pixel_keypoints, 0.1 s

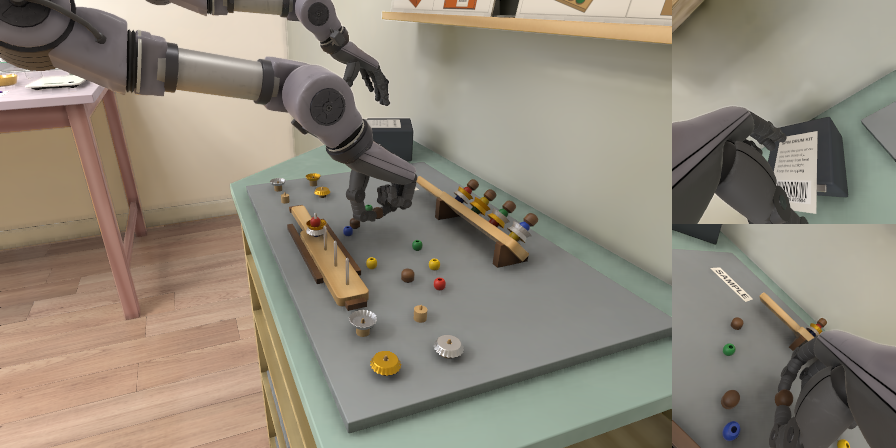R 68 -7 704, 3 90 44, 88 -23 42, 4, tips 15 31 108, 22 57 109, 5 44 66, -12 41 58, -27 38 54. L 62 -280 1057, 2 90 44, -90 21 -39, 96, tips 15 12 123, 26 -105 124, 5 -106 125, -16 -106 122, -40 -102 103. Base. Camera 351, -2 -90 -45

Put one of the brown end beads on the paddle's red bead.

R512362473507481477519477475t501504498i500496498m500501498r500501499l500500499 L526235500503322500547314500 B500500500
